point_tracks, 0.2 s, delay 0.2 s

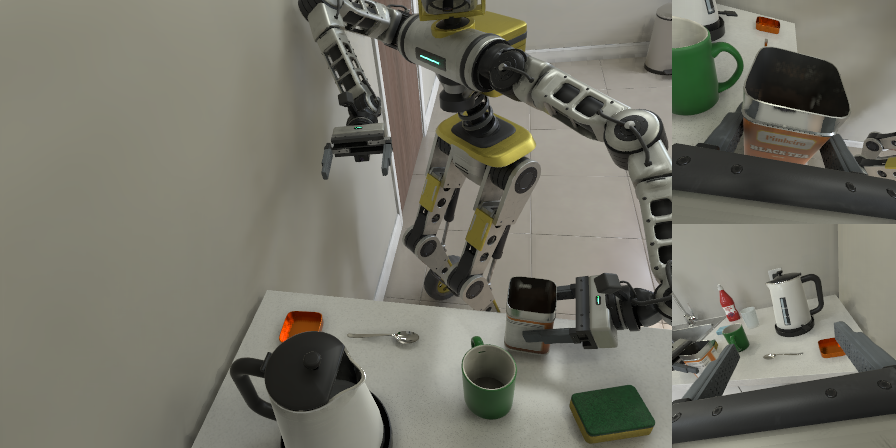R 37 -107 959, -13 74 -66, -97 4 24, 110. L 335 156 818, -78 20 59, 33 -67 66, 73. Camera 768, -19 -74 -65
0: (359.8, 132.4, 1.038)
1: (386.1, 167.0, 0.943)
2: (322.3, 171.5, 0.975)
10: (611.3, 308.5, 0.748)
11: (533.7, 293.9, 0.849)
12: (530.4, 337.6, 0.787)

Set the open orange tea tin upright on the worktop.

0: (359.8, 132.5, 1.039)
1: (386.2, 167.1, 0.943)
2: (322.4, 171.5, 0.975)
10: (611.1, 308.9, 0.748)
11: (534.2, 286.4, 0.862)
12: (529.6, 347.4, 0.776)
